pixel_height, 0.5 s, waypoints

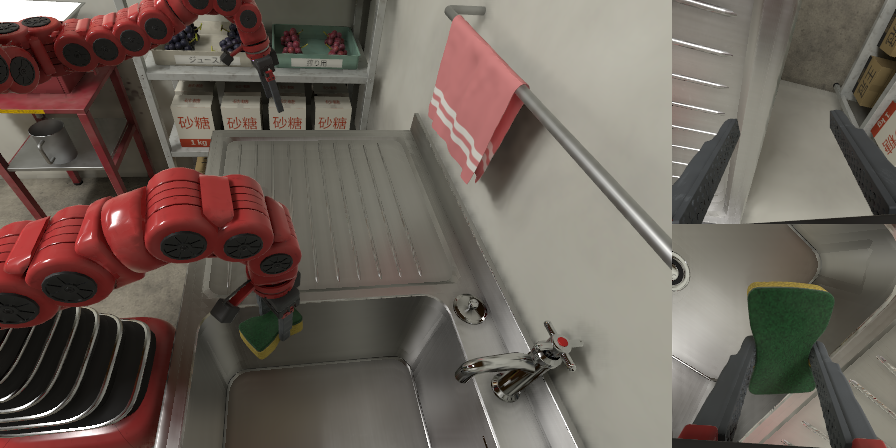R -60 581 294, -3 100 3, -68 -4 73, 45. L -134 539 953, 23 97 7, -45 4 89, 80. Camera 915, 6 74 67, 100 -8 0

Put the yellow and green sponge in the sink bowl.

R270370221500490499498 L273099376
